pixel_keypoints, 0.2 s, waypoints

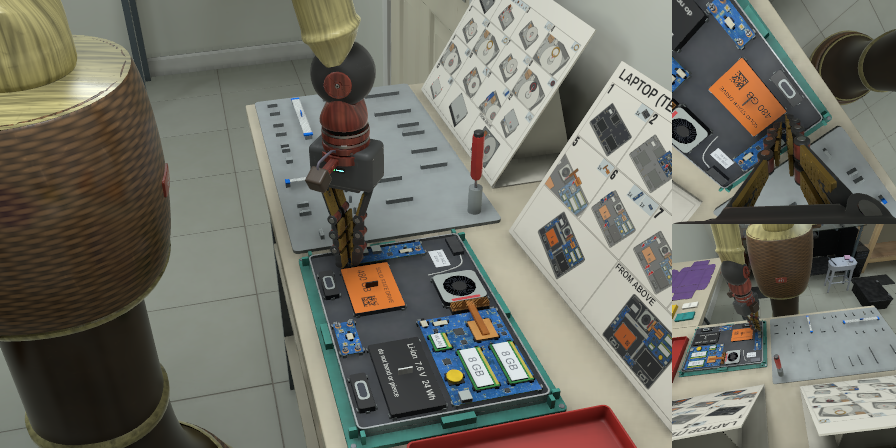R 22 39 1096, 5 83 56, -91 -20 37, 6. Camera 1539, -5 -83 -56

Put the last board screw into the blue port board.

R511435500527543498501535503
